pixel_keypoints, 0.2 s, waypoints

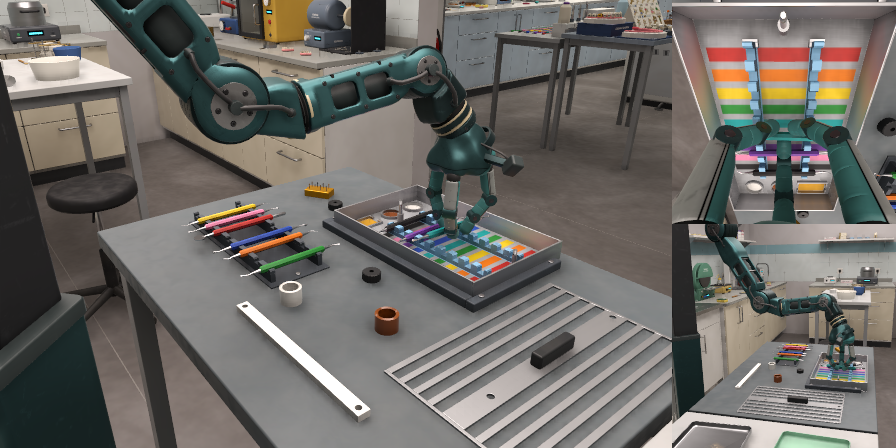R 182 3 852, 2 91 42, -99 6 -10, 14, tips 0 -15 152, 12 7 152, -14 8 153. Base. Camera 402, -2 -91 -42

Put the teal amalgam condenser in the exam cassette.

R622390502623502501611504503t500501499i497499499m504498498 B500500500
